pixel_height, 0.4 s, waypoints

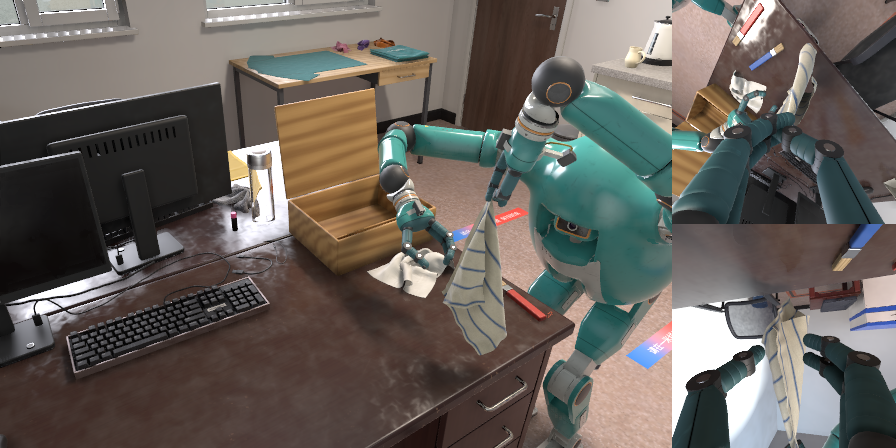R 226 642 938, 34 43 -83, 93 0 37, 42, tips 0 -30 146, 12 29 147, -12 29 147. L 292 421 811, -15 95 26, -29 21 -93, 0, tips 0 -6 141, 12 3 143, -12 -4 147. Base. Camera 810, 0 51 86, 100 -1 0

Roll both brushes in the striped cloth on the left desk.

R438268159493505498488t500505499i500495499m500495499 Lt500481486i500515491m500523486
